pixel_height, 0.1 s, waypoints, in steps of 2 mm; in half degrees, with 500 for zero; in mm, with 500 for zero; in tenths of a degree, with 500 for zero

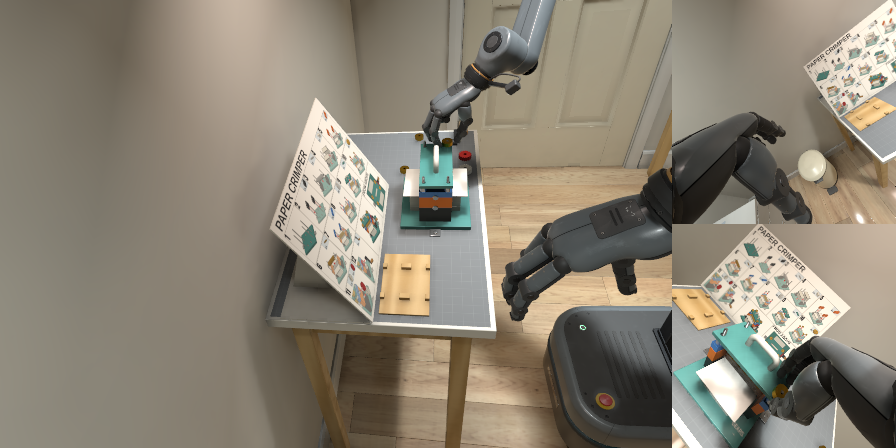R 169 661 931, -6 100 -1, -99 -6 -11, 30, tips 16 23 124, 26 70 125, 6 70 125, -13 40 67. L 198 450 332, 0 100 1, 100 0 -9, 96, tips 17 13 122, 29 -106 123, 6 -107 125, -18 -107 121. Base. Camera 1609, -9 69 72, 99 14 0

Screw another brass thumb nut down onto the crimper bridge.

R447135476497429510501t500500500i500500500m500500500r500500499 L568285579499501500500 B501500500
